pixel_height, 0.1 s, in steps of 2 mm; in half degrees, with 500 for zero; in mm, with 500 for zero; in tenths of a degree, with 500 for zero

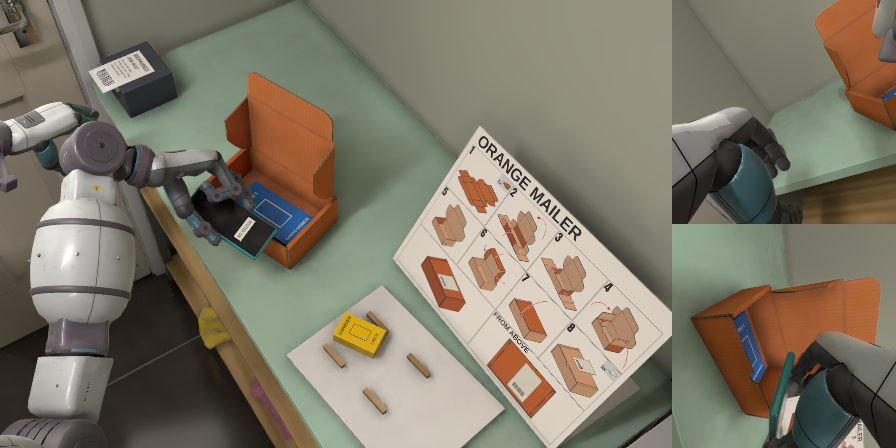R -181 1011 744, 58 69 -44, 60 0 80, 45, tips 20 13 153, 22 100 155, 8 55 79. L -465 1033 907, 21 94 27, -59 34 -73, 45, tips 21 -25 153, 30 -90 154, 6 -91 155. Base. Camera 1932, 0 81 58, 100 0 0

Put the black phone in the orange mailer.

R233213460501500499485t501514499i501486499m500500501 L084152449500500500499t500501500i500500500m500499500 B500500500
